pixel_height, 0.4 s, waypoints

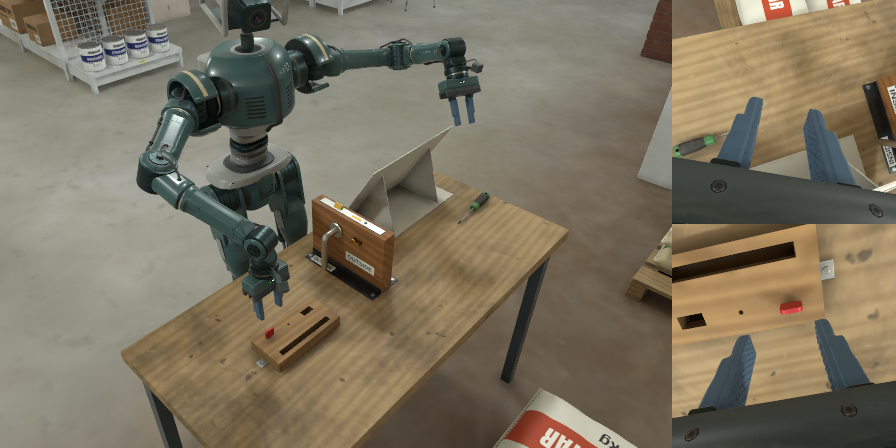R -165 991 966, 2 100 0, -66 1 -75, 50. L 376 737 1477, 18 82 -54, -94 -1 -33, 36. Base. Camera 1131, 0 60 80, 100 0 0

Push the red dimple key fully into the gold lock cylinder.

R269331058500503501500 L464119395 B500500500
